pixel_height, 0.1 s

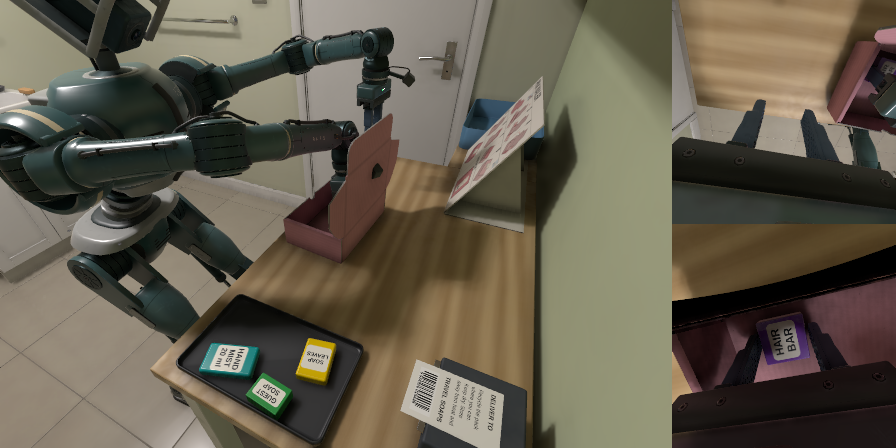R 48 489 676, 20 97 -13, -51 -1 -86, 57. L 95 339 876, 0 100 0, -50 0 -87, 44. Base. Camera 509, -1 61 79, 100 2 0

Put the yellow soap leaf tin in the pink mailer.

R357213023500500500507 L372127170 B500500500
